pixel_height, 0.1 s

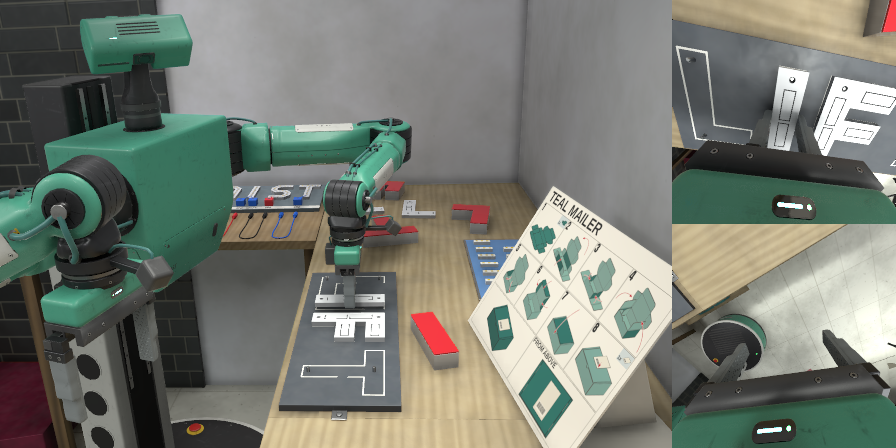R -260 384 603, 0 100 0, -36 0 -93, 110. L 5 575 1165, 0 100 0, -7 0 -100, 35. Base. Camera 606, -1 34 94, 100 4 0

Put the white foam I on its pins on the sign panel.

R113376222500500500500 L349299024500500500491 B500500500
